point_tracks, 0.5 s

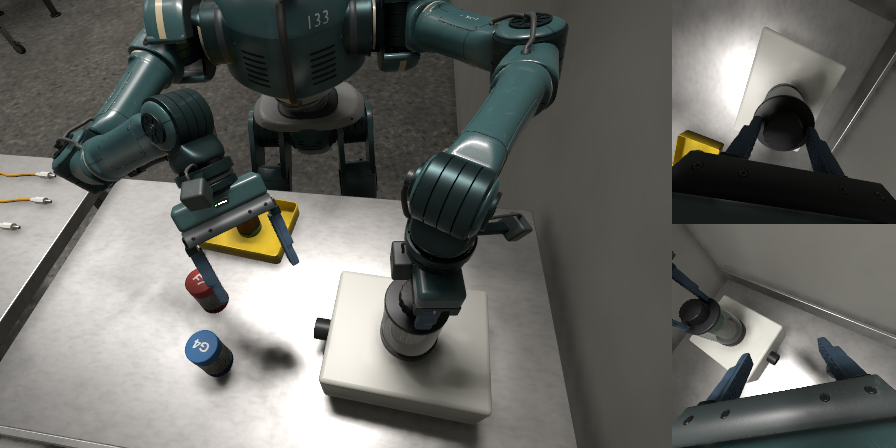R -104 65 488, 36 88 31, -85 45 -27, 91. L 112 95 490, 5 57 82, -2 82 -57, 60. Base. Camera 711, -6 -58 -81
0: (213.3, 189.6, 0.451)
1: (293.2, 252.7, 0.503)
2: (216.3, 293.5, 0.473)
10: (435.1, 247.9, 0.391)
11: (423.3, 324.9, 0.467)
12: (416.8, 268.0, 0.513)
base: (0.000, 0.000, 0.000)

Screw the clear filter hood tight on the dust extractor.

0: (213.3, 189.3, 0.450)
1: (293.2, 252.5, 0.502)
2: (216.3, 293.3, 0.473)
10: (434.3, 247.8, 0.392)
11: (409.8, 313.2, 0.476)
12: (428.4, 277.6, 0.503)
